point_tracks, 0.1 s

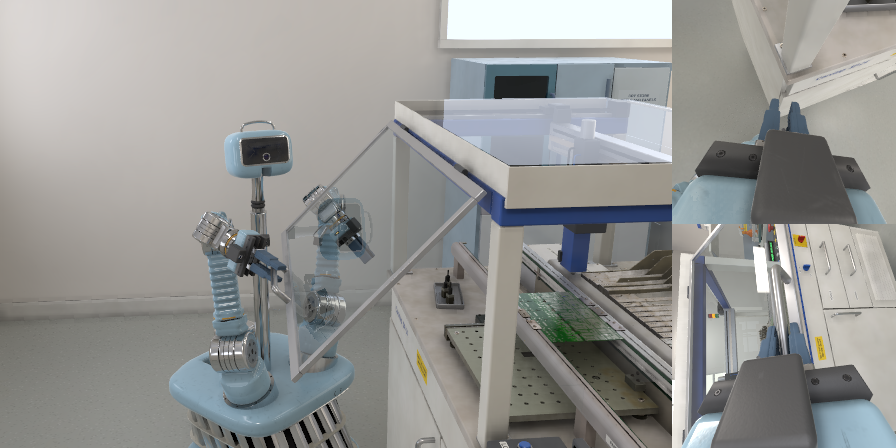R -129 105 1475, 73 40 -55, -34 91 23, 18. L 92 96 1986, 65 76 -8, -41 26 -87, 16. Camera 1506, 0 -96 -28
0: (239.3, 247.7, 1.541)
1: (278.2, 263.2, 1.471)
2: (272.6, 279.1, 1.479)
10: (339.8, 224.8, 1.996)
11: (364.2, 257.7, 1.971)
12: (368.7, 254.0, 2.002)

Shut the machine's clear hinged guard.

0: (255.7, 262.6, 1.556)
1: (293.7, 282.3, 1.488)
2: (290.9, 290.4, 1.492)
10: (339.9, 224.8, 1.996)
11: (364.3, 257.7, 1.970)
12: (368.8, 254.0, 2.001)
